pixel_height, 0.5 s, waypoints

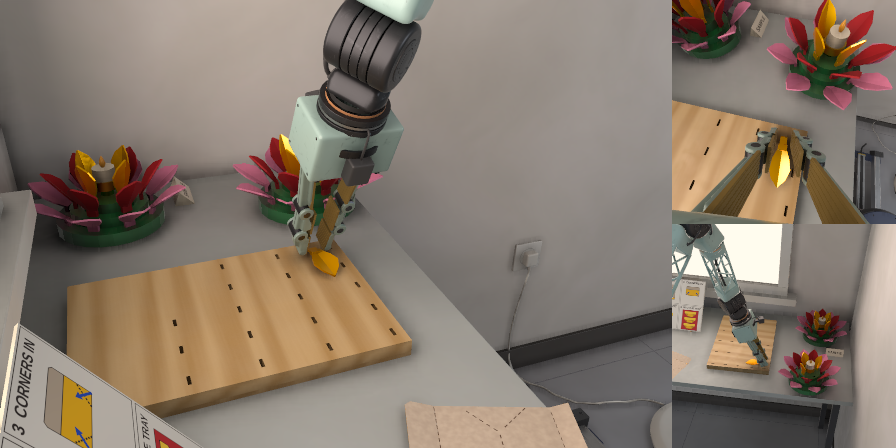R -33 452 834, -22 91 34, 89 5 44, 28. Base. Camera 506, 0 46 89, 100 0 0

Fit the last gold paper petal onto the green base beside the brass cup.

R316229068502500500508
